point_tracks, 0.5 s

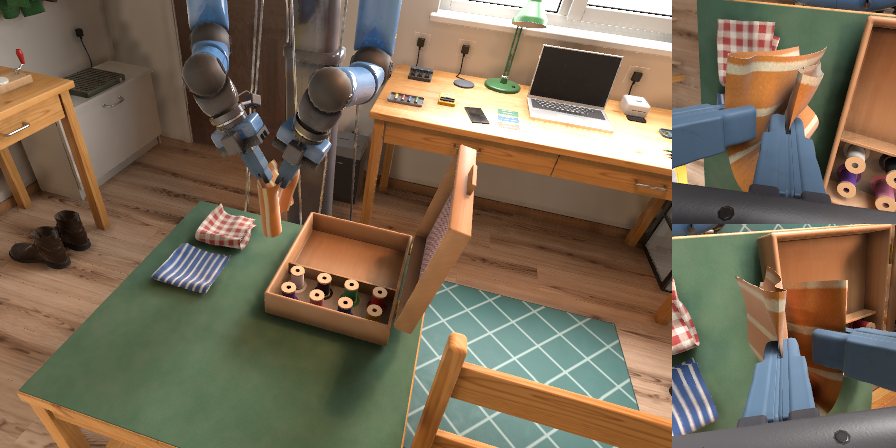R -148 -99 899, 41 78 48, 89 -22 -40, 2. L -107 -92 890, -43 62 66, 84 55 4, 2. Base. Camera 1465, 8 -78 -62
0: (232.9, 123.9, 0.842)
1: (259.0, 176.6, 0.904)
2: (267.7, 173.7, 0.895)
10: (305.7, 134.2, 0.812)
11: (287.5, 181.2, 0.891)
12: (278.4, 175.3, 0.890)
base: (0.000, 0.000, 0.000)

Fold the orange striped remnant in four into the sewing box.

0: (257.5, 129.9, 0.841)
1: (285.1, 181.6, 0.899)
2: (294.1, 178.0, 0.889)
10: (331.3, 136.3, 0.805)
11: (314.6, 185.3, 0.885)
12: (304.8, 179.6, 0.885)
